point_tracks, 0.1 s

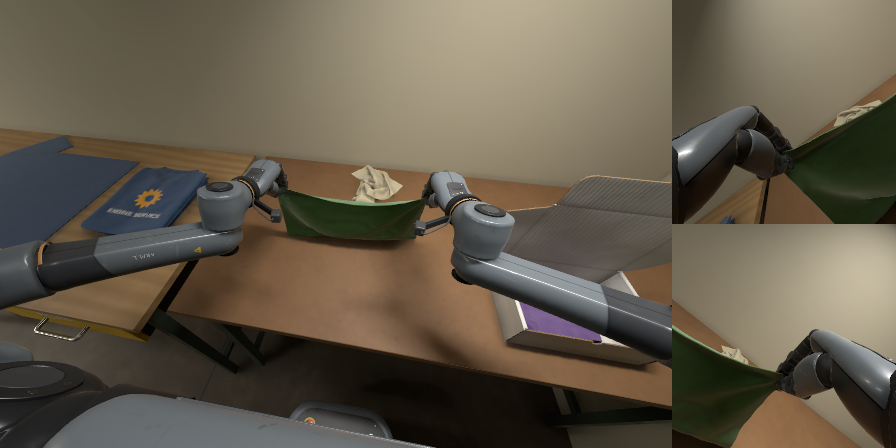R 228 -64 598, 2 16 99, 5 -99 16, 0, tips 16 42 124, 24 53 126, 6 49 126, -13 47 121. L -143 -96 636, 12 19 97, -20 97 -16, 0, tips 16 -37 124, 24 -52 125, 6 -50 126, -13 -48 121. Base. Head 9 49. Camera 625, 0 -66 -75
0: (449.0, 181.0, 0.480)
1: (427.7, 201.0, 0.597)
2: (427.6, 193.1, 0.600)
3: (0.016, 0.042, 0.124)
4: (0.024, 0.053, 0.126)
5: (0.006, 0.049, 0.126)
6: (-0.013, 0.047, 0.121)
10: (261.2, 167.5, 0.519)
11: (279.5, 189.9, 0.634)
12: (281.3, 182.7, 0.638)
13: (0.016, -0.037, 0.124)
14: (0.024, -0.052, 0.125)
15: (0.006, -0.050, 0.126)
16: (-0.013, -0.048, 0.121)
base: (0.000, 0.000, 0.000)
head: (0.151, 0.852)

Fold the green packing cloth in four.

0: (448.2, 192.1, 0.478)
1: (427.1, 210.5, 0.595)
2: (426.9, 202.6, 0.598)
3: (0.020, 0.063, 0.116)
4: (0.023, 0.039, 0.120)
5: (0.006, 0.042, 0.121)
6: (-0.012, 0.047, 0.121)
10: (259.4, 177.8, 0.517)
11: (278.1, 199.1, 0.632)
12: (279.9, 191.8, 0.636)
13: (0.019, -0.058, 0.116)
14: (0.023, -0.038, 0.119)
15: (0.006, -0.043, 0.122)
